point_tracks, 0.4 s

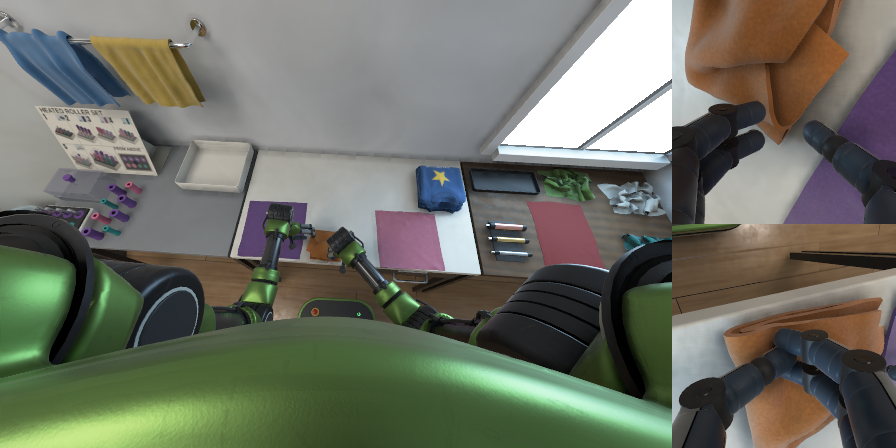R -9 134 948, -41 27 87, -91 -23 -35, 0, tips 0 0 142, 12 2 145, -12 2 145. L -121 50 965, 55 25 80, -81 38 44, 26, tips 0 22 145, 12 -21 146, -12 -21 147. Base. Head 3 66. Camera 1730, 0 -41 -91
0: (345.6, 249.9, 0.843)
1: (335.0, 255.0, 0.951)
2: (330.7, 254.2, 0.944)
3: (0.000, 0.000, 0.142)
4: (0.012, 0.002, 0.145)
5: (-0.012, 0.002, 0.145)
10: (286.9, 228.3, 0.869)
11: (302.9, 236.5, 0.975)
12: (311.0, 232.7, 0.955)
13: (0.000, 0.022, 0.145)
14: (0.012, -0.021, 0.146)
15: (-0.012, -0.021, 0.147)
base: (0.000, 0.000, 0.000)
head: (0.049, 1.151)

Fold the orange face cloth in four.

0: (345.6, 249.9, 0.843)
1: (335.0, 255.1, 0.951)
2: (330.7, 254.2, 0.944)
3: (0.000, 0.017, 0.131)
4: (0.012, -0.014, 0.137)
5: (-0.012, -0.014, 0.137)
10: (286.7, 228.9, 0.873)
11: (302.6, 237.0, 0.979)
12: (310.7, 233.2, 0.959)
13: (0.000, 0.022, 0.146)
15: (-0.012, -0.022, 0.147)
